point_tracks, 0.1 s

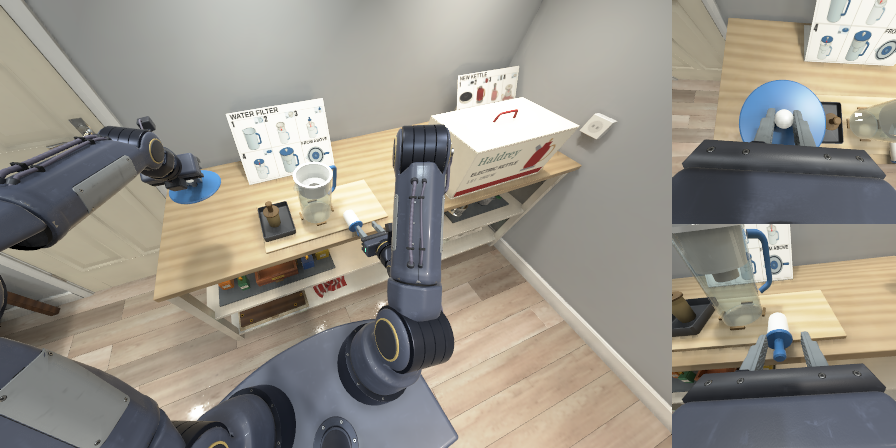R 107 11 780, -33 -49 81, 94 -27 21, 48. L -393 -119 609, -18 5 98, 95 -24 19, 25. Camera 716, 0 -61 -79
0: (383.1, 245.8, 0.682)
1: (357.0, 228.9, 0.772)
2: (374.6, 223.6, 0.787)
10: (165.5, 165.8, 0.491)
11: (199.1, 177.4, 0.613)
12: (181.5, 180.8, 0.605)

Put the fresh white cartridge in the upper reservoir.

0: (382.4, 247.5, 0.689)
1: (356.4, 229.7, 0.777)
2: (374.0, 224.3, 0.791)
10: (165.4, 165.8, 0.491)
11: (194.3, 178.3, 0.611)
12: (186.4, 179.8, 0.607)
